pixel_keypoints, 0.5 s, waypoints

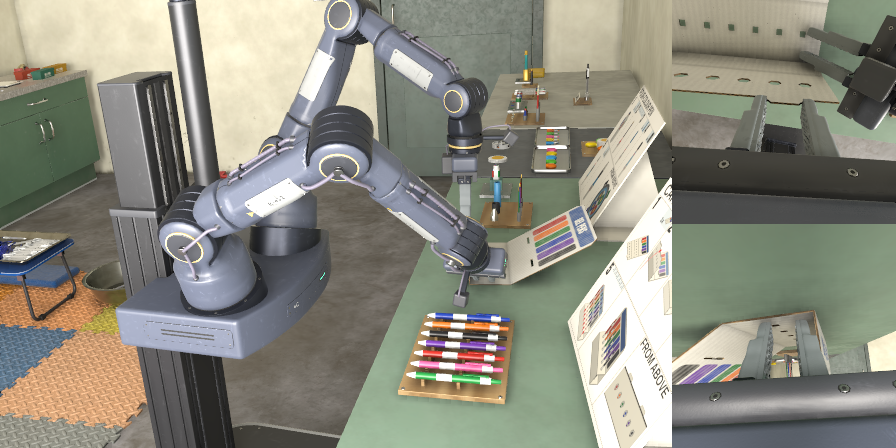R 295 102 1465, 34 33 88, -92 -6 38, 20. L 258 -30 1463, 7 94 34, -18 35 -92, 31. Base. Camera 640, -8 -94 -34

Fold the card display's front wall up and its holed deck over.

R635552501656580501636577501 L656409499656501502656490496
